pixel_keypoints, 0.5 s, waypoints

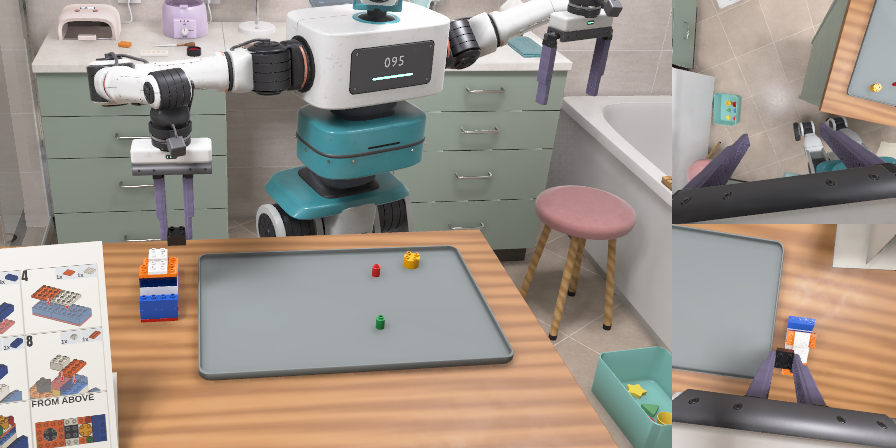R -278 12 1425, -4 88 48, -99 3 -14, 30. L 475 -268 1677, -5 88 48, -87 20 -45, 128. Base. Camera 838, 5 -88 -48

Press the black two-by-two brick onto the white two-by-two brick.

R317427503327518501315519504 L740218500 B500500500
